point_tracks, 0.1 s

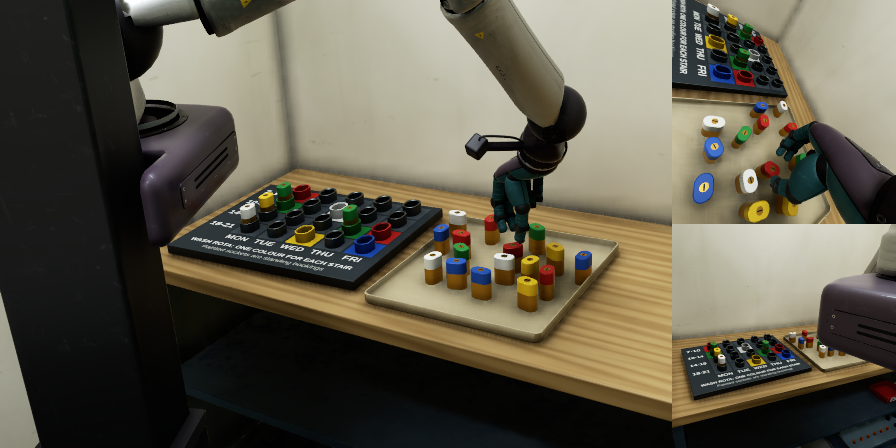R 267 6 1355, 9 92 39, -21 -36 91, 29, tips 15 25 124, 24 69 126, 7 69 125, -10 40 66, -22 39 60. Camera 629, -9 -92 -39
0: (511.0, 151.8, 1.308)
1: (518.2, 233.3, 1.333)
2: (505.8, 221.4, 1.377)
3: (0.015, 0.025, 0.124)
4: (0.024, 0.069, 0.126)
5: (0.007, 0.069, 0.125)
6: (-0.010, 0.040, 0.066)
7: (-0.022, 0.039, 0.060)

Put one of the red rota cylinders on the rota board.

0: (510.9, 153.7, 1.310)
1: (518.1, 235.1, 1.334)
2: (505.6, 223.1, 1.378)
3: (0.015, 0.025, 0.125)
6: (-0.010, 0.041, 0.066)
7: (-0.021, 0.039, 0.060)
